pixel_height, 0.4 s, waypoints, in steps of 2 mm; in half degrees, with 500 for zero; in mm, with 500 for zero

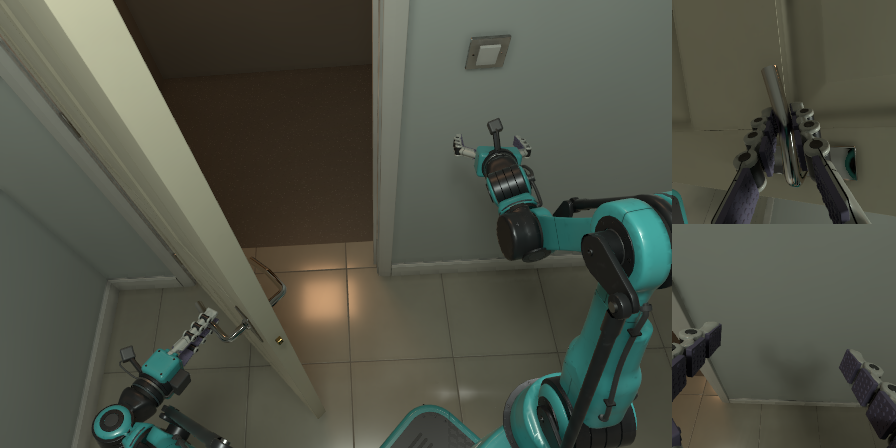R 282 916 722, 7 53 85, 100 0 -9, 116. L -326 972 328, 43 32 85, 15 -95 28, 15. Camera 1990, -6 87 49, 100 7 0

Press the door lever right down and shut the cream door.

R486138537500500500501 L214328494459500461485
